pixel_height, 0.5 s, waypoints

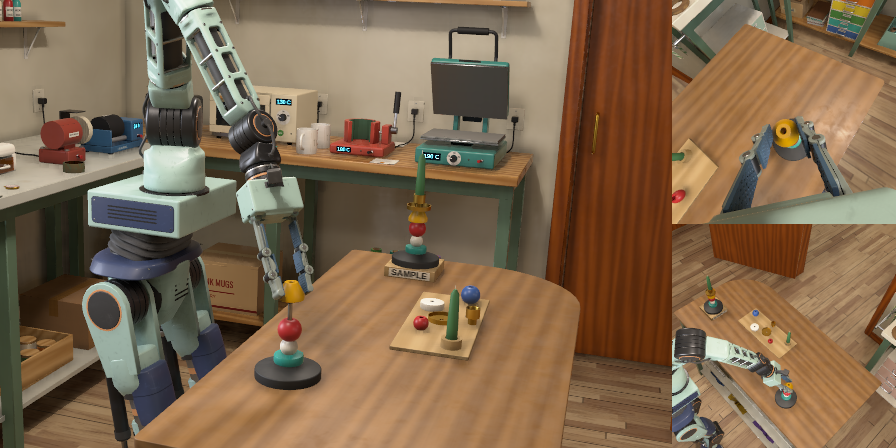R -56 457 1447, 29 83 -47, -86 1 -52, 41. Base. Camera 624, 1 24 97, 100 -4 0

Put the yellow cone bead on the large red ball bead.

R290287159500500500491 B500500500
